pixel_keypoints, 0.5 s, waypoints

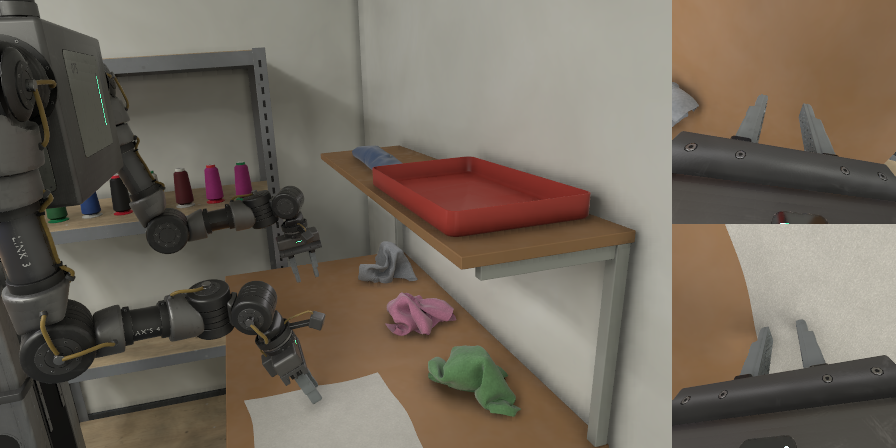R -45 315 915, 47 81 35, 22 27 -94, 30. L -79 137 1299, 21 92 33, -95 26 -14, 40. Base. Camera 592, -7 -95 -30

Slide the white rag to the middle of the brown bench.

R444682502474737502478762502 L460513500
